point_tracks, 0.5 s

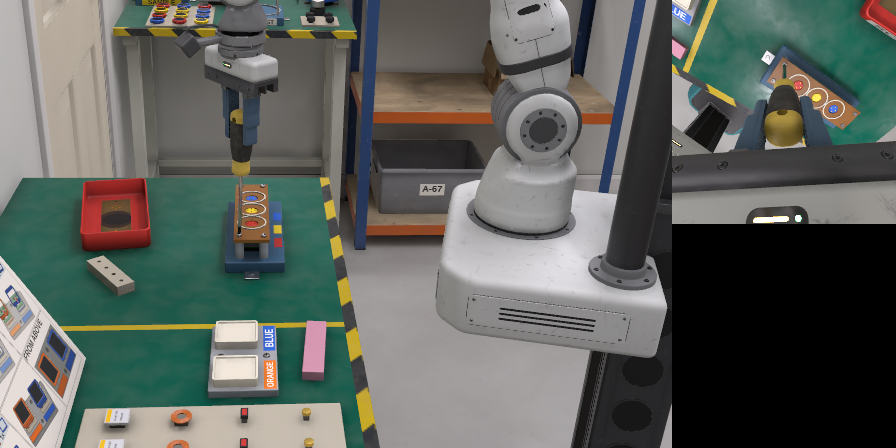R -140 -135 1283, -4 89 45, -70 -35 62, 31. Base. Camera 691, 4 -89 -45
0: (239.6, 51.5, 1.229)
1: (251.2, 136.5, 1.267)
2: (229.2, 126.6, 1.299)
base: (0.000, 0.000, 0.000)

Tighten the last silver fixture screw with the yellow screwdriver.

0: (239.6, 48.3, 1.225)
1: (242.5, 131.1, 1.271)
2: (237.6, 126.4, 1.288)
